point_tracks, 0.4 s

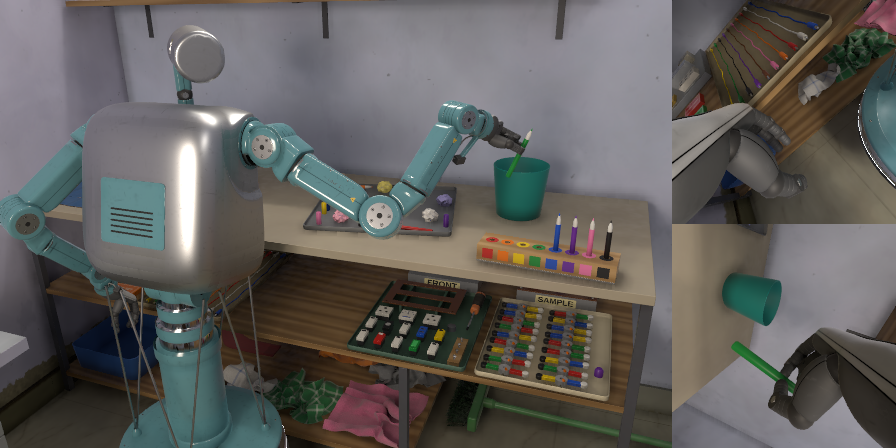R 452 -176 1499, 89 45 5, 15 -39 91, 0, tips 18 35 106, 19 55 108, 7 45 63. L -637 308 1893, -6 99 15, -40 11 -91, 46, tips 15 -16 124, 21 -77 125, 4 -77 125. Base. Camera 1456, -4 -92 -38
0: (480.3, 125.8, 1.493)
1: (525.0, 150.3, 1.490)
2: (523.9, 147.9, 1.508)
3: (0.018, 0.035, 0.106)
4: (0.019, 0.055, 0.108)
5: (0.007, 0.045, 0.063)
10: (123.9, 286.5, 1.875)
11: (115.6, 328.1, 1.863)
12: (131.1, 322.3, 1.923)
13: (0.015, -0.016, 0.124)
14: (0.021, -0.077, 0.125)
15: (0.004, -0.077, 0.125)
base: (0.000, 0.000, 0.000)

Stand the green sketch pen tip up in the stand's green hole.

0: (493.8, 164.9, 1.471)
1: (545.0, 178.5, 1.456)
2: (543.7, 175.7, 1.474)
3: (0.019, 0.048, 0.099)
4: (0.022, 0.041, 0.098)
10: (123.8, 286.4, 1.875)
11: (115.5, 328.1, 1.862)
12: (131.0, 322.3, 1.923)
14: (0.021, -0.078, 0.125)
